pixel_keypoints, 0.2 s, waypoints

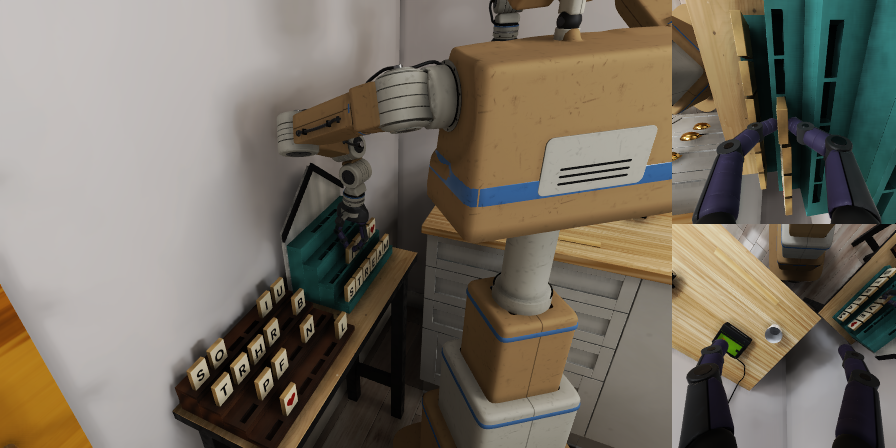R 431 -340 1188, 6 86 51, -98 14 -12, 126, tips 0 -74 146, 0 74 147. L 41 63 1292, -4 83 55, -89 -28 37, 8, tips 0 11 146, 0 -14 146. Base. Camera 1646, -6 -86 -51

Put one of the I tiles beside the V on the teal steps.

R665238500685304500634313500 L516477499508528500518533498t500504500i500497500 B500500500
